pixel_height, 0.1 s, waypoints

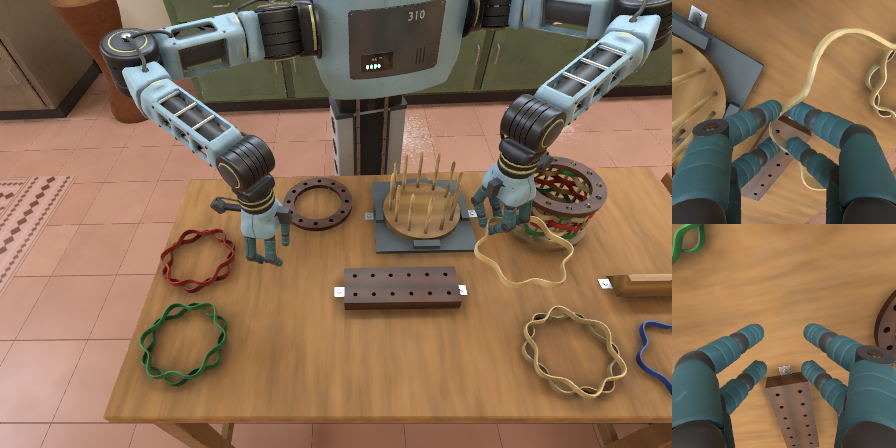R -155 611 461, 1 100 1, 20 -1 98, 31, tips 19 -24 131, 19 24 131, -19 23 131, -19 -24 131. L 275 585 491, 0 100 -2, 49 -1 -87, 4, tips 18 11 130, 19 -9 130, -19 -10 130, -19 10 130. Base. Camera 742, -4 76 65, 100 5 0

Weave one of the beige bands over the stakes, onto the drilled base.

R237269111499517501501i500500500m500500500r500501500 L469191177502499500496t500487494i500523487m500524487r500476487 B501500500
